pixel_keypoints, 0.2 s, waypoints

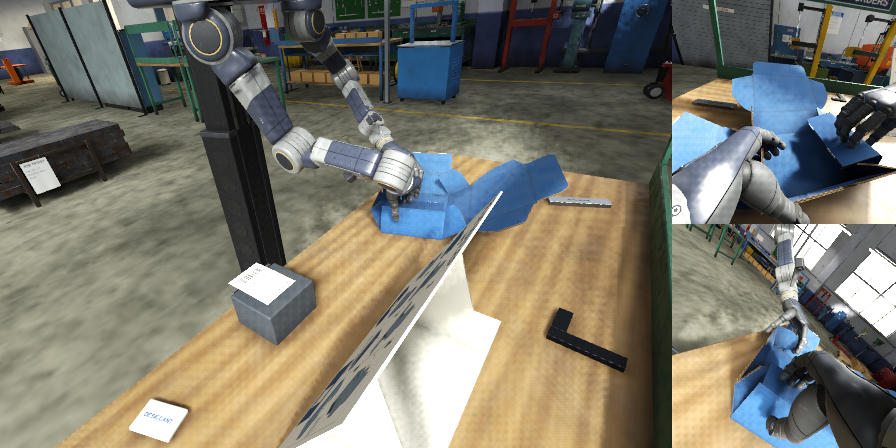R 164 -44 900, 16 69 71, 27 -72 64, 53, tips 15 13 125, 21 81 125, 4 81 125, -13 81 122, -28 83 109. L 198 -129 1050, -11 98 -19, -94 -4 34, 89, tips 15 10 124, 21 -96 126, 4 -92 125, -12 -92 121, -27 -92 108. Base. Camera 521, -8 -85 -53

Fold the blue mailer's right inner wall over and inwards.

R560420526559491506562472507t500505500i500494500m501500500r500494500l500494500 L567382500548436499580436502t500498501i500500500m500500500r499501500l500501500 B500500500
